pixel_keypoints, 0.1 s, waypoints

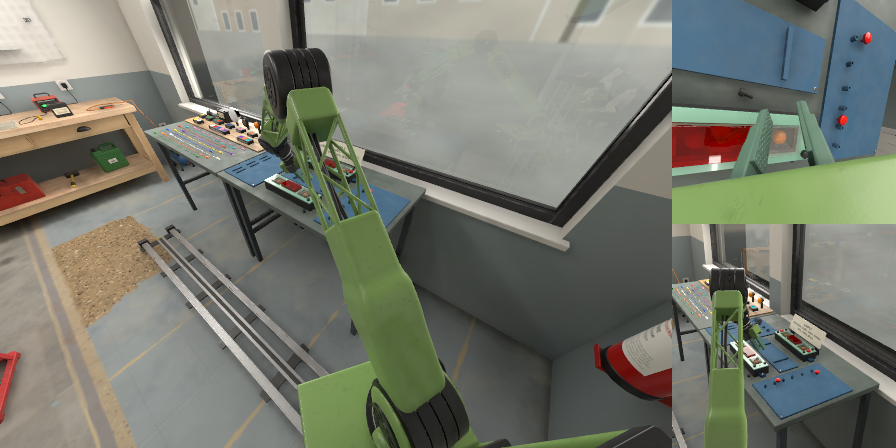R -131 -210 1069, 51 54 66, 85 -20 -49, 33. Base. Head -16 42. Camera 1474, 0 -74 -67

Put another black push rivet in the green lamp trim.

R462400519466432520474434517 B500500500 E497499
